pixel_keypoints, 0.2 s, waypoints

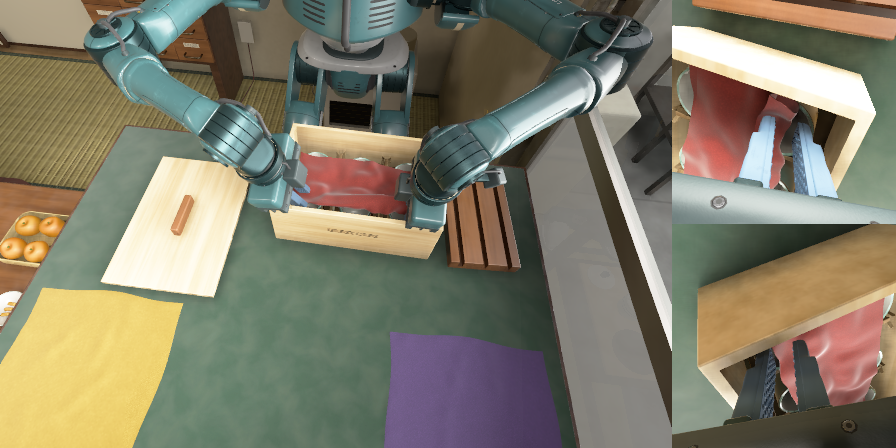R -62 -50 631, 32 28 90, 15 -96 24, 17. L 131 -26 620, -3 24 97, -15 96 -24, 17. Base. Camera 1342, 2 -52 -85

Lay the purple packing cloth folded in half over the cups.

R430404481461466483465437484 L596432482576488484578456485 B500500500
